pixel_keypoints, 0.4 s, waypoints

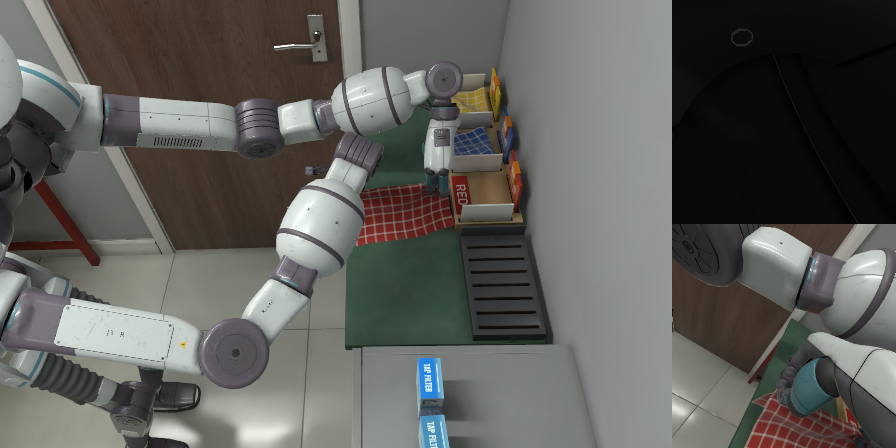R 45 -86 1364, 8 62 78, 4 -79 62, 0, tips 21 53 150, 29 69 154, 6 66 153. L 234 -90 1351, 9 62 78, 4 -78 62, 0, tips 20 -50 152, 31 -65 154, 5 -65 153. Base. Camera 1125, -8 -62 -78

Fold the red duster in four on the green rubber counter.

R507378483510439484510430484t504526488i500479491m501492496 L593375485591426486592435486t506469486i498522489m502509495 B500500500
